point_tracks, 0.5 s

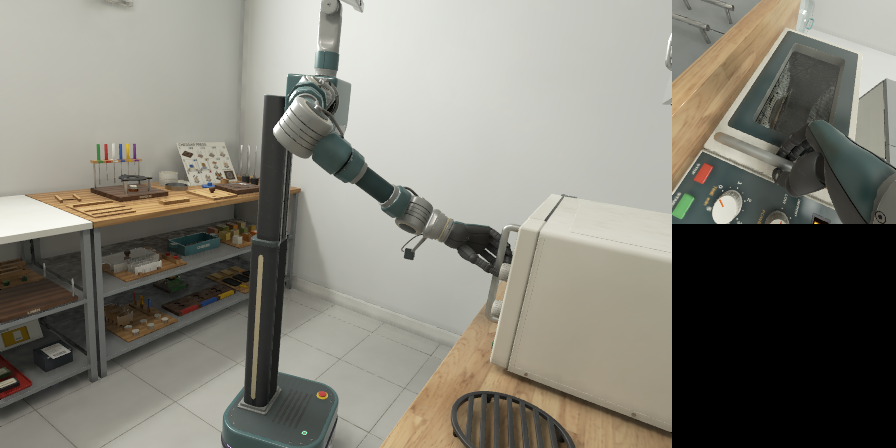R 357 102 915, 50 61 -62, 81 -7 58, 9, tips 16 34 124, 21 60 125, 4 56 125, -13 52 122, -28 56 110. Base. Camera 1368, 10 -96 -26
0: (460.9, 235.3, 0.989)
1: (494.6, 270.7, 0.906)
2: (502.4, 268.8, 0.923)
3: (0.016, 0.034, 0.124)
4: (0.021, 0.060, 0.125)
5: (0.004, 0.056, 0.125)
6: (-0.013, 0.052, 0.122)
7: (-0.028, 0.056, 0.110)
base: (0.000, 0.000, 0.000)

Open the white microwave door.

0: (460.7, 235.3, 0.989)
1: (495.6, 270.4, 0.909)
2: (501.0, 269.1, 0.920)
3: (0.019, 0.064, 0.110)
4: (0.020, 0.044, 0.119)
5: (0.005, 0.046, 0.121)
7: (-0.028, 0.055, 0.109)
